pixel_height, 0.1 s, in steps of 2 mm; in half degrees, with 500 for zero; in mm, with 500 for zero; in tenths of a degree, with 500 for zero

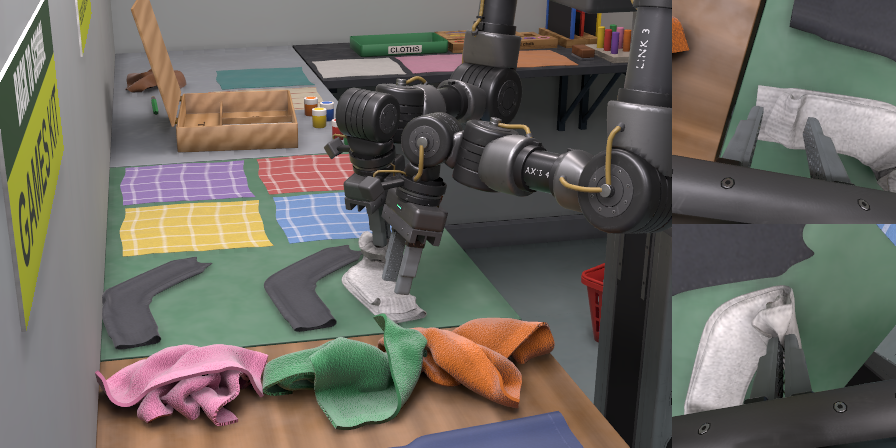R 64 574 1518, 11 98 17, 53 -20 82, 4. L 79 582 1364, -24 97 -7, -30 -1 95, 40. Base. Camera 1437, 0 34 94, 100 1 0

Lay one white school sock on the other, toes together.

R379239429502500498502 B500500500
